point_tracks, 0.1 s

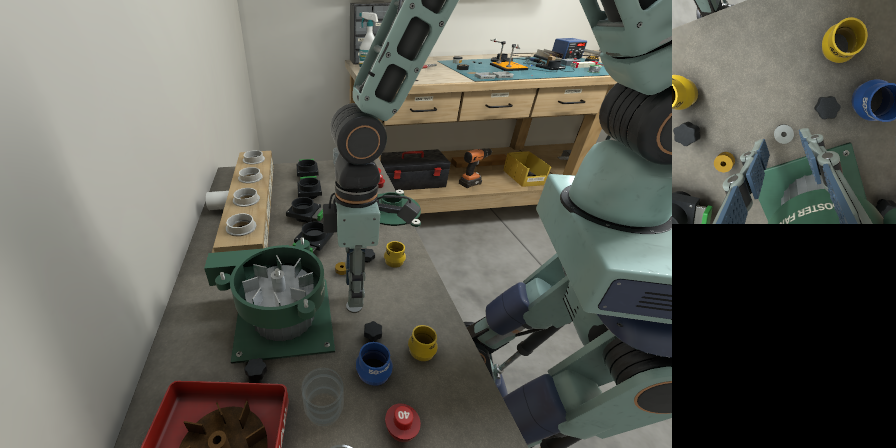R 33 110 628, 2 83 56, 5 56 -82, 44. Base. Camera 505, -2 -82 -57
0: (354.5, 229.7, 0.560)
1: (351.8, 272.1, 0.654)
2: (355.2, 297.5, 0.602)
base: (0.000, 0.000, 0.000)

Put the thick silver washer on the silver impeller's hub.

0: (354.2, 239.6, 0.571)
1: (351.7, 279.9, 0.666)
2: (354.9, 305.5, 0.613)
